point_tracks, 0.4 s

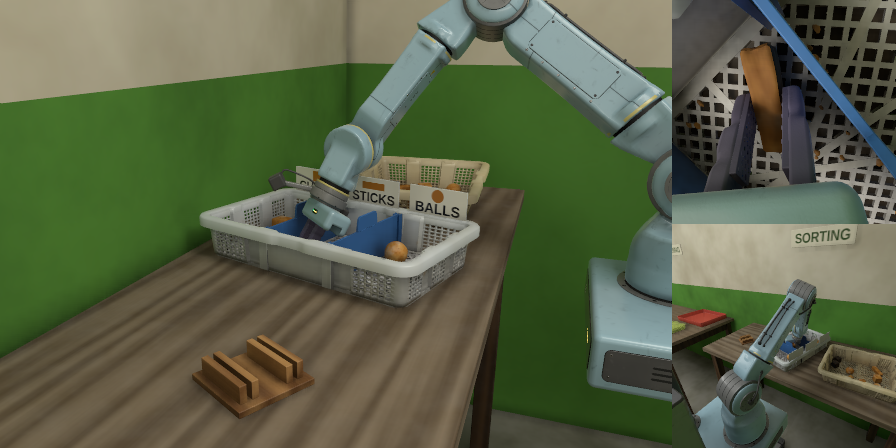R -60 42 1024, -47 88 6, -40 -27 88, 19. Base. Camera 374, 0 -95 -30
0: (332.8, 185.7, 1.016)
1: (304.5, 250.9, 1.006)
2: (296.5, 243.9, 1.041)
base: (0.000, 0.000, 0.000)

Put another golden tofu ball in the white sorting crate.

0: (331.7, 185.3, 1.019)
1: (304.0, 250.8, 1.007)
2: (295.0, 242.8, 1.046)
